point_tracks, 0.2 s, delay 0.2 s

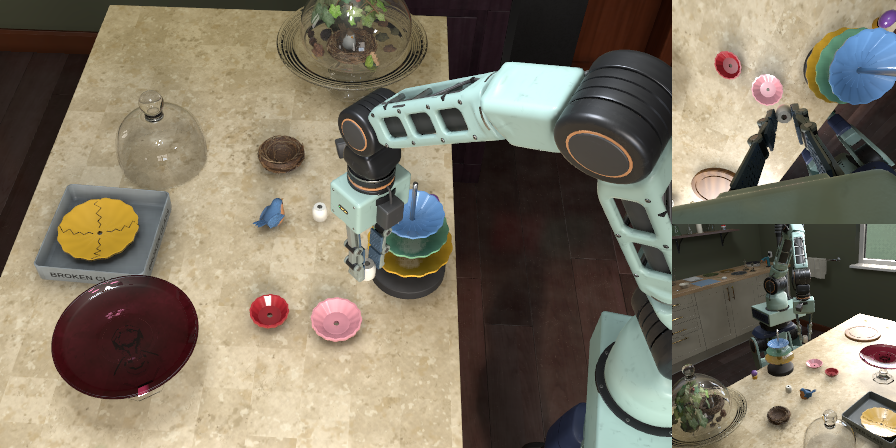R 46 55 1234, 0 64 77, 76 -49 42, 26. Base. Camera 1143, 0 -64 -77
0: (368.5, 206.9, 1.142)
1: (354.2, 267.9, 1.224)
2: (377.3, 252.1, 1.243)
base: (0.000, 0.000, 0.000)

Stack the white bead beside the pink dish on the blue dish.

0: (399.7, 140.4, 1.132)
1: (385.2, 205.3, 1.216)
2: (404.9, 192.4, 1.232)
